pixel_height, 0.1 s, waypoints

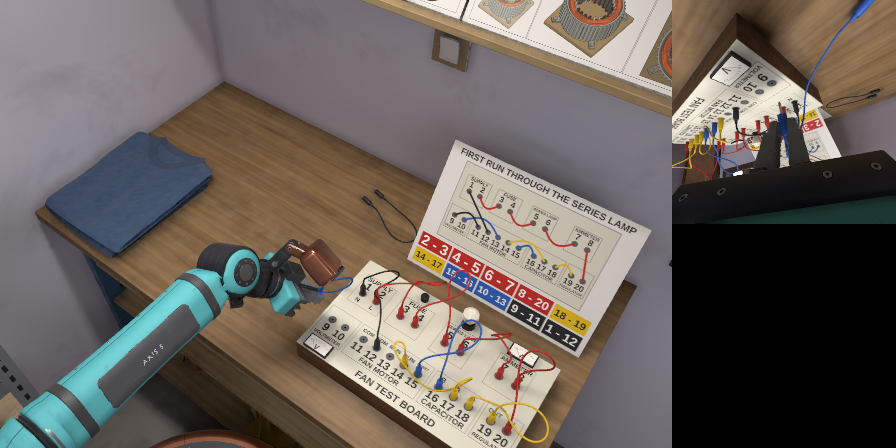R -47 1000 701, 62 73 29, -41 -1 91, 10. Camera 1153, 0 75 66, 100 1 0

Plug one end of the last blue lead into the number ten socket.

R330306131500501499490
